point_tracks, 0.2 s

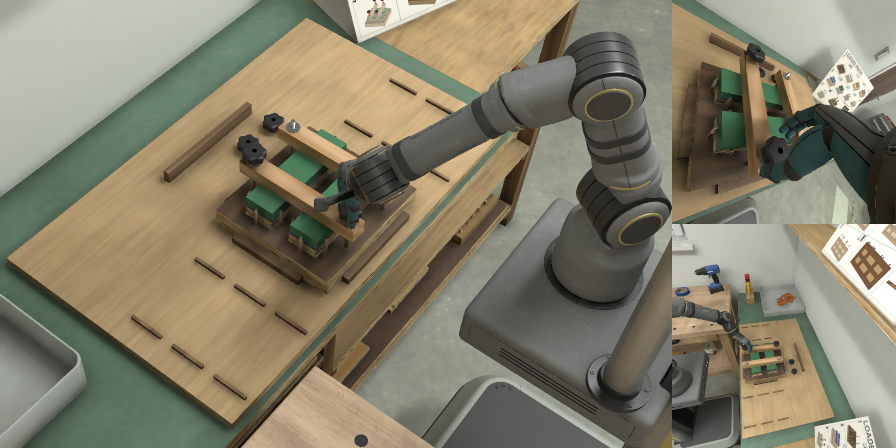R 20 -28 1545, -6 63 77, -15 -77 62, 51, tips 13 8 104, 18 70 105, 4 71 105. Base. Camera 1326, 6 -63 -78
0: (353.9, 151.2, 1.452)
1: (351.6, 222.6, 1.523)
2: (344.4, 187.6, 1.567)
3: (0.013, 0.008, 0.104)
4: (0.018, 0.070, 0.105)
5: (0.004, 0.071, 0.105)
base: (0.000, 0.000, 0.000)

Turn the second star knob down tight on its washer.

0: (346.0, 147.5, 1.457)
1: (344.7, 218.7, 1.529)
2: (336.6, 184.0, 1.572)
4: (0.018, 0.071, 0.105)
